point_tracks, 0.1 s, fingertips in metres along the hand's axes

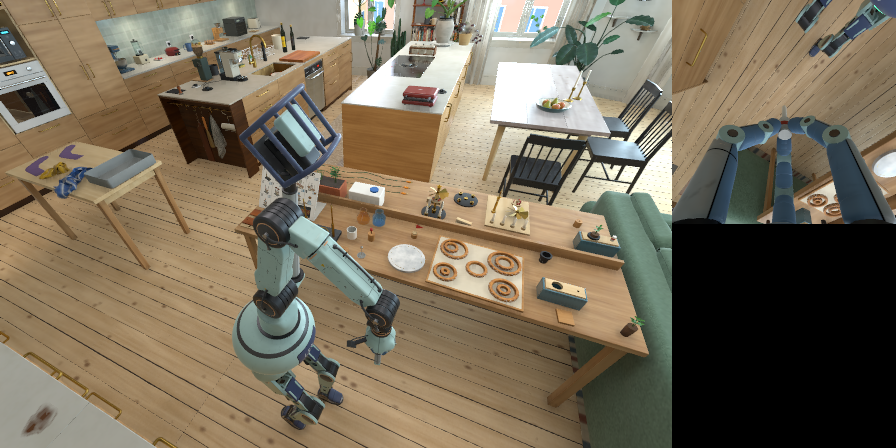R 135 407 944, 6 75 66, 22 -66 72, 10, tips 0 -13 146, 12 7 146, -11 7 146. Base. Camera 1236, -5 -75 -66
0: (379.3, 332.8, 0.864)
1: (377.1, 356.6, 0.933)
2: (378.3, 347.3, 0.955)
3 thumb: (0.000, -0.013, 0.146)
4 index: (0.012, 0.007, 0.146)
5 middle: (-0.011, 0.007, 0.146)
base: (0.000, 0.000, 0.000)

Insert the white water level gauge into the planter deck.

0: (379.4, 332.8, 0.864)
1: (377.4, 355.1, 0.936)
2: (378.1, 348.9, 0.951)
3 thumb: (-0.001, -0.005, 0.142)
4 index: (0.003, 0.003, 0.142)
5 middle: (-0.001, -0.001, 0.140)
base: (0.060, 0.000, 0.000)
